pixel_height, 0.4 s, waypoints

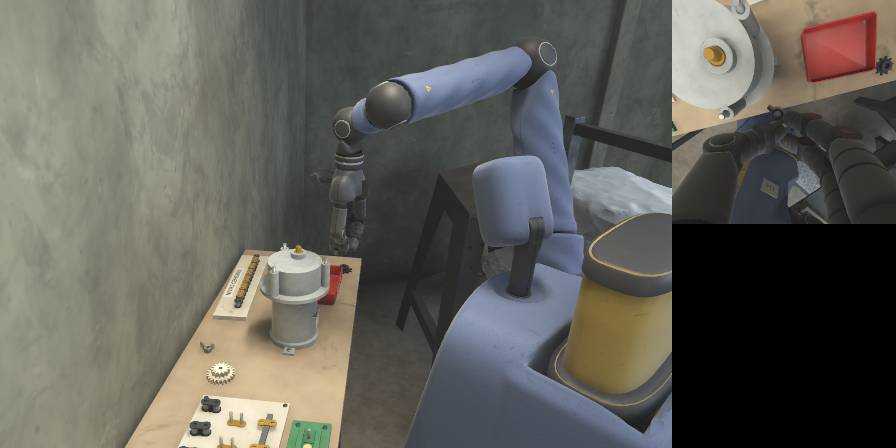R 39 488 1079, 0 100 0, 41 0 91, 0, tips 0 -8 175, 15 8 178, -15 5 176. Base. Camera 695, 1 38 93, 100 -4 0

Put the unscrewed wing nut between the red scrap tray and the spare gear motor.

R347285078501495500500t500506497i500492497m500498499
